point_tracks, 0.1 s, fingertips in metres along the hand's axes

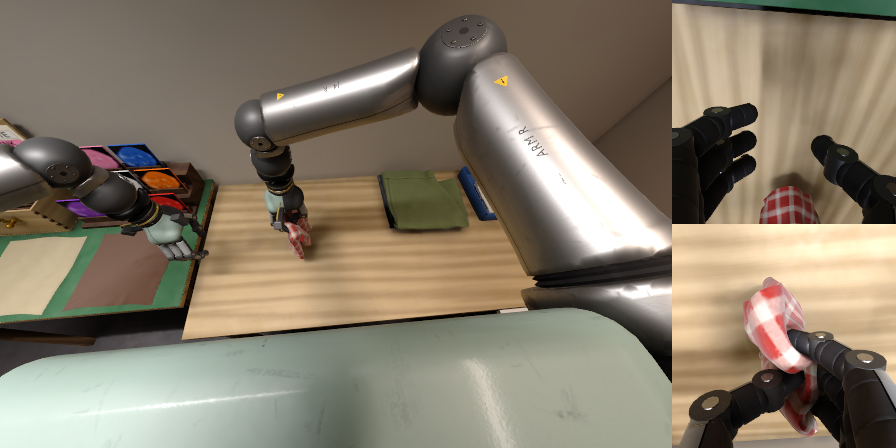R -124 -7 629, 0 53 85, -100 6 -4, 0, tips 0 5 135, 23 9 147, 0 17 150, -23 9 146. L -376 51 610, 15 46 87, -8 -87 48, 42, tips 0 31 145, 23 -29 146, 0 -29 147, -23 -29 146. Base. Head -5 58. Camera 1479, 0 -53 -85
0: (282.4, 192.9, 0.527)
1: (294.5, 220.2, 0.629)
2: (287.3, 220.6, 0.628)
3 thumb: (0.000, 0.005, 0.135)
4 index: (0.023, 0.009, 0.147)
5 middle: (0.000, 0.017, 0.150)
6 ring: (-0.023, 0.009, 0.146)
10: (159.9, 221.1, 0.505)
11: (199.1, 231.6, 0.625)
12: (194.2, 252.6, 0.595)
13 thumb: (0.000, 0.031, 0.145)
14 index: (0.023, -0.029, 0.146)
15 middle: (0.000, -0.029, 0.147)
16 ring: (-0.023, -0.029, 0.146)
base: (0.000, 0.000, 0.000)
head: (-0.086, 1.014)

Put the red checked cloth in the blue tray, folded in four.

0: (282.1, 193.1, 0.526)
1: (294.2, 220.3, 0.629)
2: (287.0, 220.7, 0.628)
3 thumb: (0.000, 0.013, 0.129)
5 middle: (0.000, 0.002, 0.145)
10: (159.5, 221.4, 0.505)
11: (198.8, 231.7, 0.625)
12: (193.9, 252.9, 0.594)
13 thumb: (0.000, 0.031, 0.144)
15 middle: (0.000, -0.030, 0.147)
base: (0.002, -0.002, 0.000)
